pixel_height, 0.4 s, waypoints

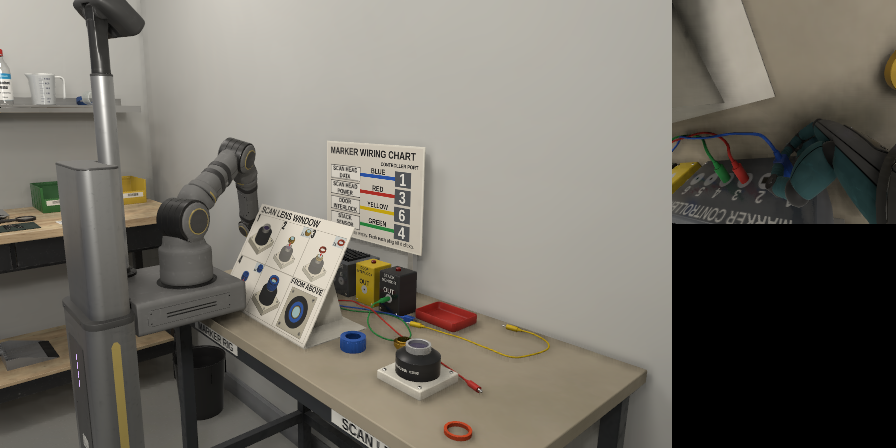R -121 489 1614, 90 9 -42, -7 99 8, 4, tips 16 27 91, 15 49 92, 6 37 53. Base. Camera 531, 0 21 98, 100 0 0

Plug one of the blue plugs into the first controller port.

R294269043500500500496t501520488i505481485m500500500 B500500500
